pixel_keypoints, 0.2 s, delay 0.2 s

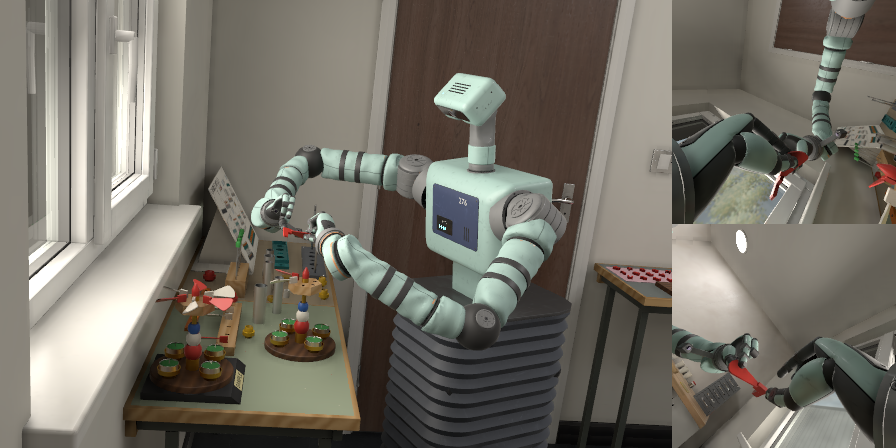R -111 -7 1570, 8 52 -85, 32 -82 -47, 10, tips 13 24 104, 13 55 105, 5 37 63. L -62 23 1541, -58 24 78, -11 92 -37, 0, tips 13 -35 105, 14 -44 106, 5 -38 52. Base. Camera 689, 9 -97 -23

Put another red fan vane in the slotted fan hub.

R449462487448512488453492486t500500500i500500500m500500500 L503494500470522499472505501t502488496i502512495m500500500 B500500500
